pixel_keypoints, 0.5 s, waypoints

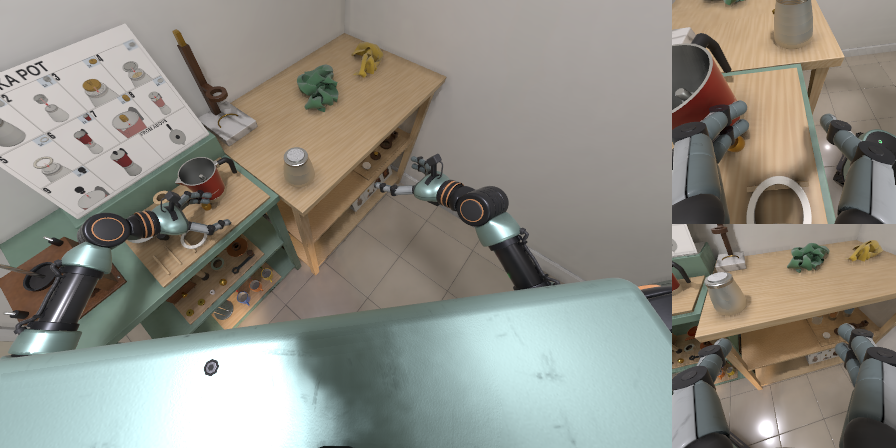R 171 -136 658, -52 -42 74, 81 -52 28, 118, tips 0 -68 145, 12 67 147, -12 67 147. L -337 -38 671, 53 -24 81, 68 70 -24, 81, tips 0 50 146, 12 -48 147, -12 -48 147. Base. Camera 1430, 0 -47 -88

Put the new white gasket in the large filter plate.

R597445500543441502578409498t500501501i500501500m500501500 L301531485363533488342492493t500499500i500500500m500500500 B500500500
